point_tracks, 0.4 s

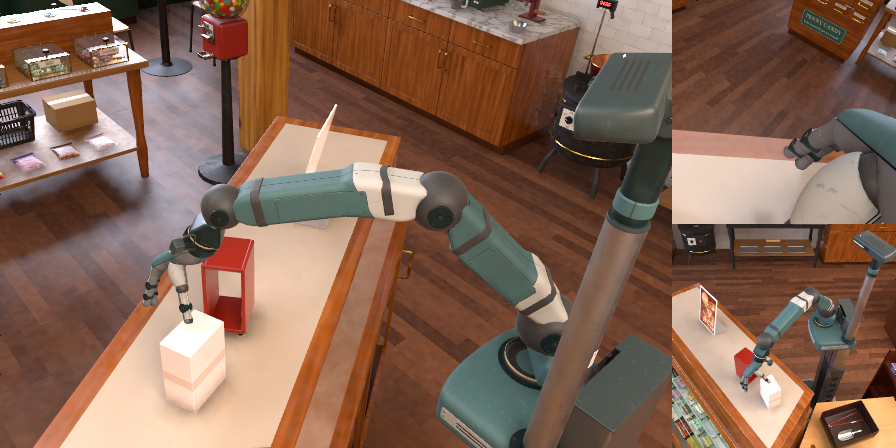R -305 153 1189, -10 98 17, -76 -18 62, 96, tips 15 -12 123, 21 106 124, 4 106 125. Camera 2242, 7 -82 -57
0: (171.2, 243.0, 1.170)
1: (186.9, 316.1, 1.153)
2: (148.6, 299.2, 1.226)
3: (0.015, -0.012, 0.123)
4: (0.021, 0.106, 0.124)
5: (0.004, 0.106, 0.125)

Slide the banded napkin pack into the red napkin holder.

0: (185.0, 271.1, 1.119)
1: (206.0, 345.6, 1.120)
2: (155.9, 327.5, 1.170)
3: (0.015, -0.008, 0.124)
4: (0.021, 0.101, 0.125)
5: (0.004, 0.101, 0.125)
